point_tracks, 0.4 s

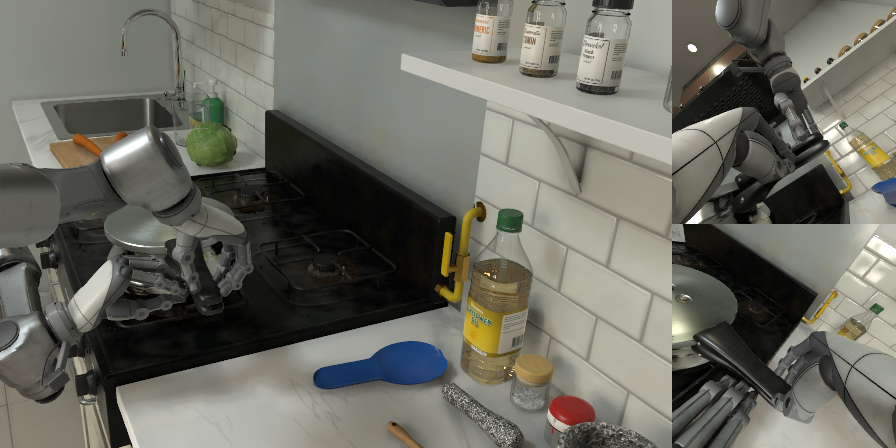R -184 83 1008, -16 87 46, 81 -15 57, 23, tips 16 31 133, 28 72 136, 6 70 135, -12 64 130. L -235 101 1033, 84 10 53, -27 93 26, 0, tips 17 -44 134, 25 -55 135, 6 -54 135, -12 -55 131. Base. Camera 1561, 4 -92 -39
0: (214.4, 207.1, 0.953)
1: (193.3, 283.6, 0.996)
2: (220.9, 277.7, 1.020)
3: (0.016, 0.031, 0.133)
4: (0.028, 0.072, 0.136)
5: (0.006, 0.070, 0.135)
6: (-0.012, 0.064, 0.130)
10: (92.6, 287.1, 0.970)
11: (174.7, 297.2, 1.036)
12: (177.5, 285.1, 1.030)
13: (0.017, -0.044, 0.134)
14: (0.025, -0.055, 0.135)
15: (0.006, -0.054, 0.135)
16: (-0.012, -0.055, 0.131)
base: (0.000, 0.000, 0.000)

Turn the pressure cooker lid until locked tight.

0: (212.1, 208.1, 0.952)
1: (196.1, 283.7, 0.999)
2: (214.0, 279.6, 1.016)
3: (0.009, 0.070, 0.115)
4: (0.023, 0.044, 0.126)
5: (0.006, 0.054, 0.129)
6: (-0.012, 0.062, 0.129)
10: (92.8, 286.9, 0.970)
11: (174.8, 297.2, 1.036)
12: (177.7, 284.8, 1.031)
13: (0.018, -0.047, 0.134)
14: (0.024, -0.053, 0.134)
15: (0.006, -0.054, 0.134)
16: (-0.012, -0.055, 0.132)
